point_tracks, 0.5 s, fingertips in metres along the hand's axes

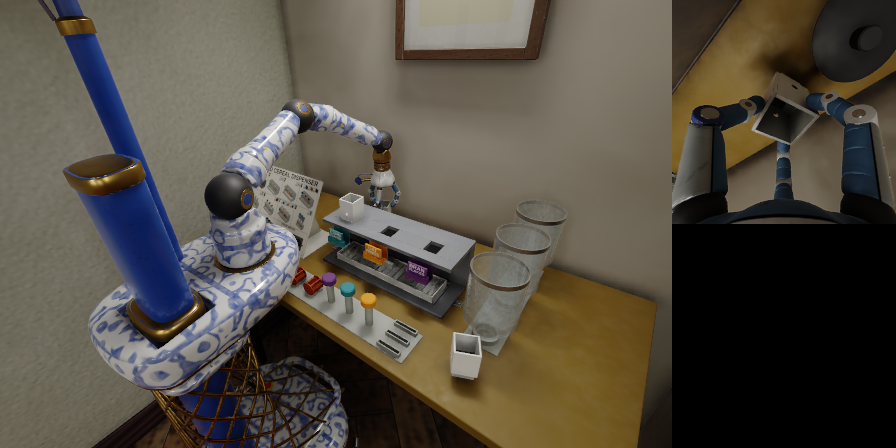R 179 -73 1283, 8 85 52, 36 -51 78, 57, tips 0 -33 146, 33 18 146, -34 19 146. Base. Camera 716, -8 -85 -52
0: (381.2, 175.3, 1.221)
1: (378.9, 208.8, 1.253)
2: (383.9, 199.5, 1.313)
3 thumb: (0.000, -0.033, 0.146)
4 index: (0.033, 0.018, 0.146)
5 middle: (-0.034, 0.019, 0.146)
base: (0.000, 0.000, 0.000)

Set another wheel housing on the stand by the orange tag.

0: (383.9, 156.6, 1.136)
1: (385.3, 192.3, 1.171)
2: (384.9, 184.9, 1.223)
3 thumb: (0.000, -0.021, 0.143)
4 index: (0.015, 0.009, 0.141)
5 middle: (-0.015, 0.009, 0.141)
